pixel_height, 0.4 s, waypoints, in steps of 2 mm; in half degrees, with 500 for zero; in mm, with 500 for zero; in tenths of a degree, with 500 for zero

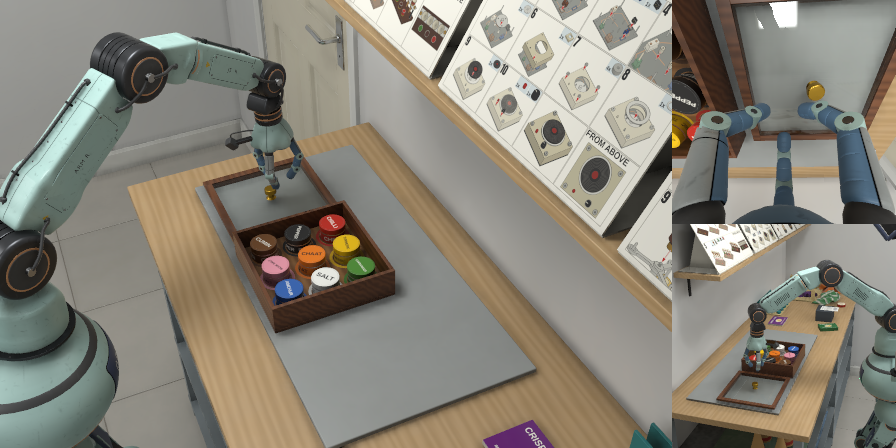R -180 1077 1529, 4 100 0, 16 -1 99, 38, tips 0 -26 146, 24 13 146, -23 14 147. Base. Camera 2052, -3 62 78, 100 5 0

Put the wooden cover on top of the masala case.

R268171479501494504501t500500500i500500500m500500500 B500499500
